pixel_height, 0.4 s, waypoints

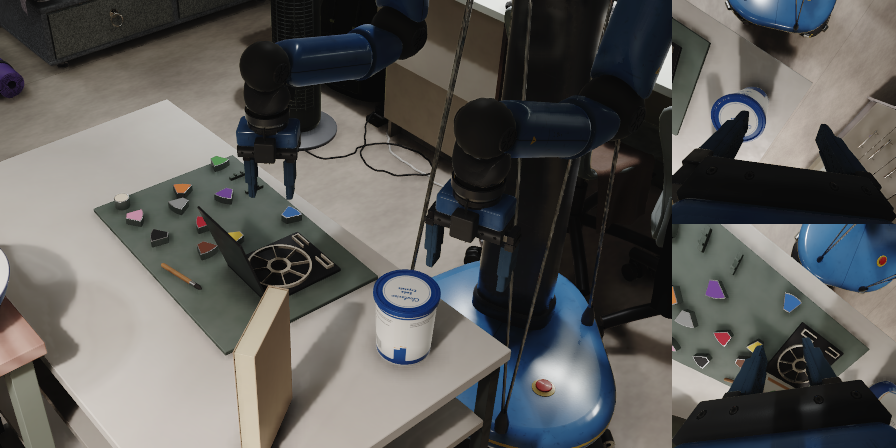R -101 897 1261, 1 100 0, 99 -1 -10, 50. L 186 836 991, 0 100 0, 87 0 -50, 94. Base. Camera 1004, 0 61 79, 100 -1 0

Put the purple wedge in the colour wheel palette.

R237179086500415501491 L467266168 B500500500
